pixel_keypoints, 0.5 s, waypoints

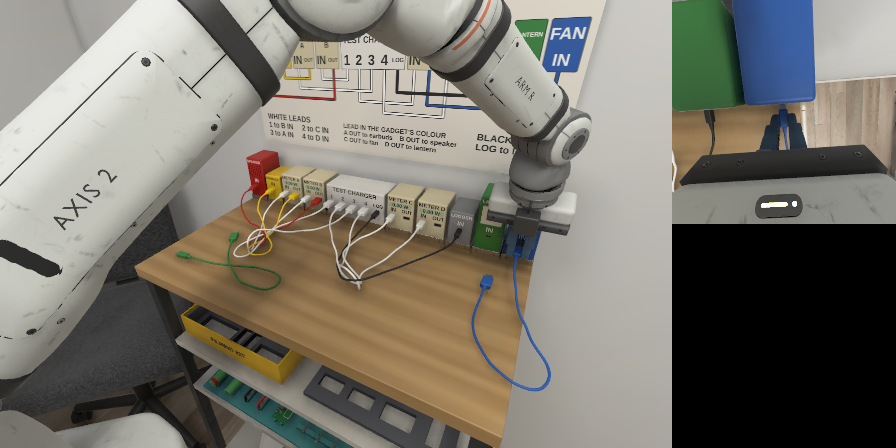R 313 44 595, 18 72 67, 86 22 -46, 12. Base. Camera 398, -5 -87 -50

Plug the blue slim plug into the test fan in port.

R696451510676529504688534513 B500500500
